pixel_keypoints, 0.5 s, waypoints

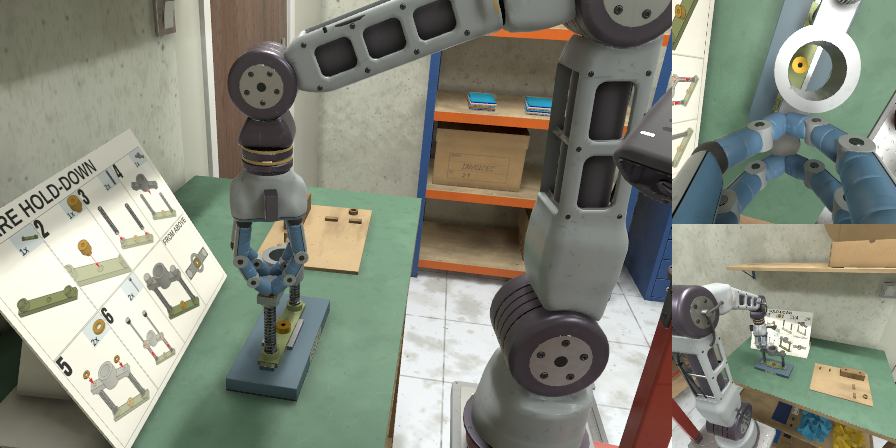R -86 68 753, -3 91 42, 98 -5 19, 0, tips 19 -3 145, 18 6 146, -18 5 145, -18 -4 145. Base. Camera 533, 3 -91 -42

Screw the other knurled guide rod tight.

R432447499419578497447575501t499487501i500510500m500511501r500488501 B500500500
